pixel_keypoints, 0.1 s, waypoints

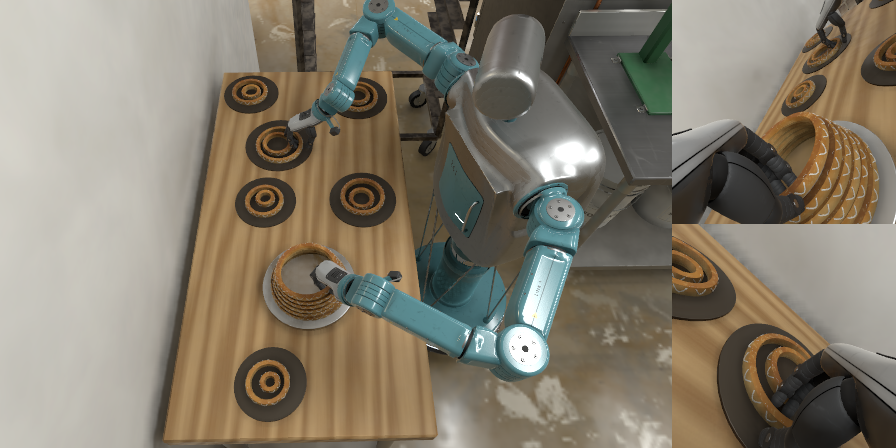R -107 -247 1434, -4 53 85, -99 -10 1, 22, tips 15 28 124, 22 65 125, 4 65 125. L -16 149 1092, -11 45 89, 73 64 -24, 7, tips 15 -37 124, 21 -58 125, 4 -59 125. Base. Camera 1976, 1 -54 -84

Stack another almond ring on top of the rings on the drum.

R464339502469382502459380502t500500500i500500500m500500500 L495562503495597501489589501t502485494i499511496m500504498
